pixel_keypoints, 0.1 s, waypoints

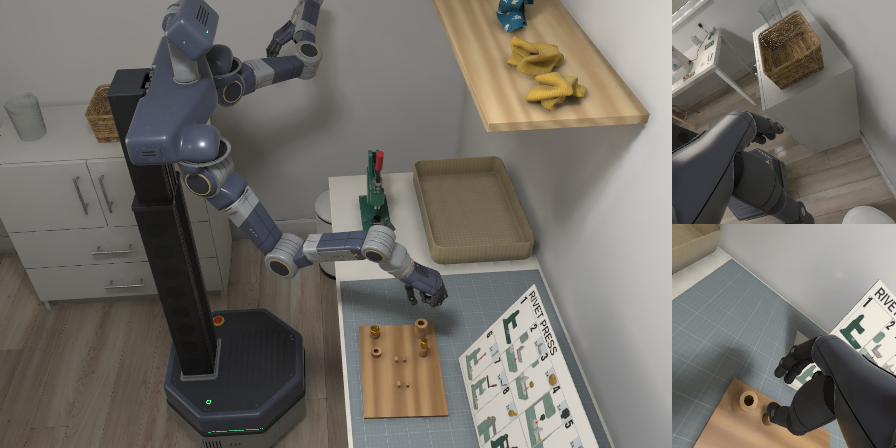R 219 191 1624, 4 76 65, 100 -2 -3, 30, tips 15 24 124, 24 70 126, 7 70 126, -10 40 66, -21 39 60. L -178 -613 2353, 8 66 74, 97 -22 10, 96, tips 15 12 123, 21 -106 124, 4 -106 125, -13 -107 122, -28 -104 102. Base. Camera 1359, -3 -76 -65

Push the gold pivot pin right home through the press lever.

R588587492578640490596639489t499500500i500500500m500500500r500500499l500500500 L446203500466242500435251500
